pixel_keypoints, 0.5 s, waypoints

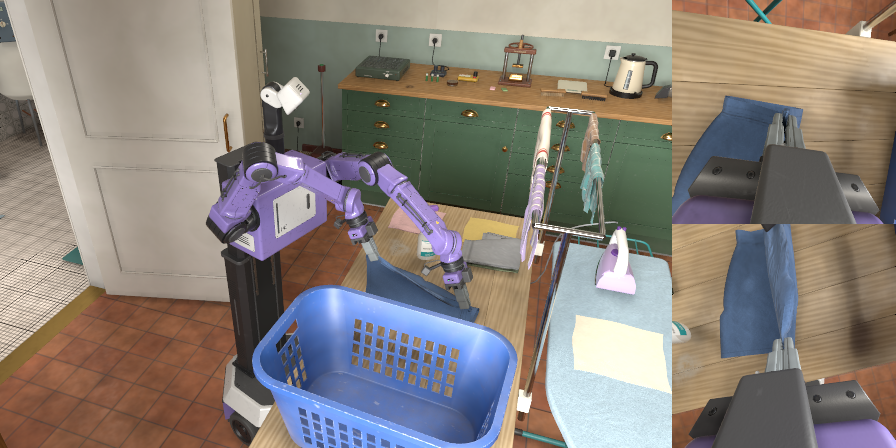R 123 104 1812, 41 86 30, -43 48 -76, 3. L 398 246 1737, 32 91 25, -47 38 -79, 7. Base. Camera 2032, -1 -85 -53

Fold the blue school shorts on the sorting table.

R519503493534550490533553494 L612574486620631483624623487 B500500515
